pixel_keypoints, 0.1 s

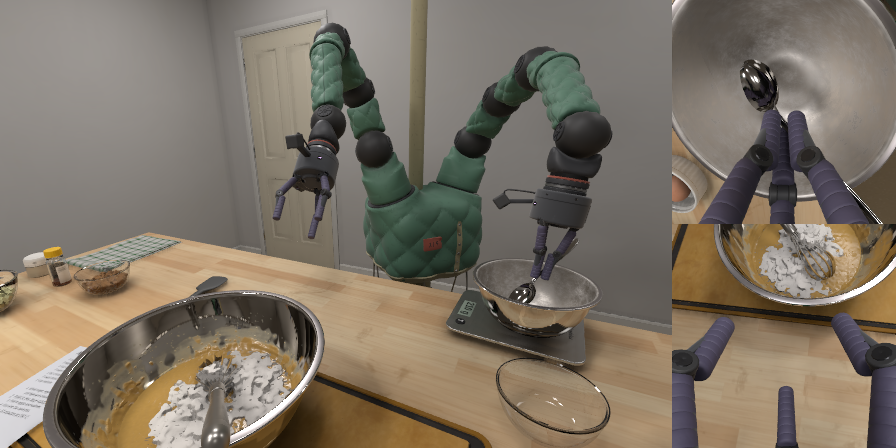R -61 -2 616, -18 87 -47, -96 -26 -10, 80. L 369 86 620, -17 97 19, 9 -18 98, 8. Camera 1311, -5 -95 -29

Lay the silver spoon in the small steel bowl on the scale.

R479418500 L721474501698568496704573507
